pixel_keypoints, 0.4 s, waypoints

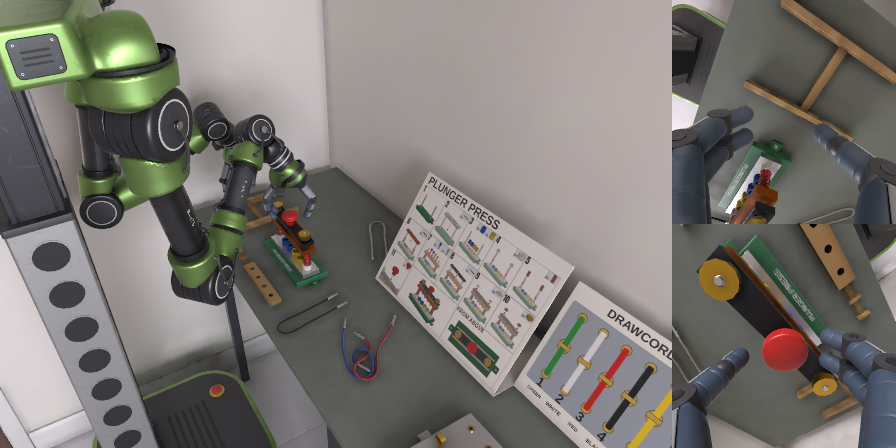R -114 -29 1366, 0 77 64, -100 -5 6, 65, tips 0 -41 146, 12 41 147, -12 40 147. L -259 -103 1524, 3 82 57, 59 -48 65, 54, tips 0 36 145, 12 -36 146, -12 -36 146. Base. Camera 1679, -4 -82 -57

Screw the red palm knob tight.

R451409490472469493436476479t500500500i500500500m500500500 L401386500415436498399451502t500500500i500500500m500500500 B500500500
